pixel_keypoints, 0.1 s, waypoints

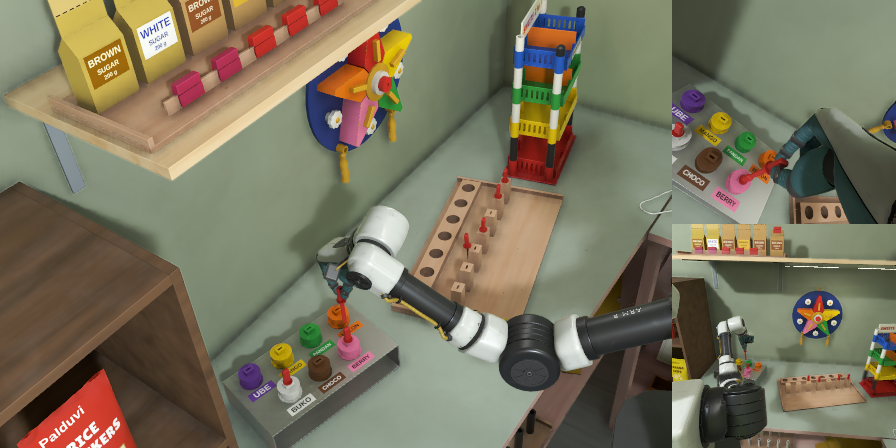R 7 122 1399, 8 74 66, -71 -42 56, 0, tips 15 36 124, 16 53 126, 6 45 63, -11 43 56, -22 42 51. Base. Camera 1250, -10 -76 -65

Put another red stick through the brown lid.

R471568497481639497474632497t501513495i502487495m500500500r500500500l500500500 B500500500
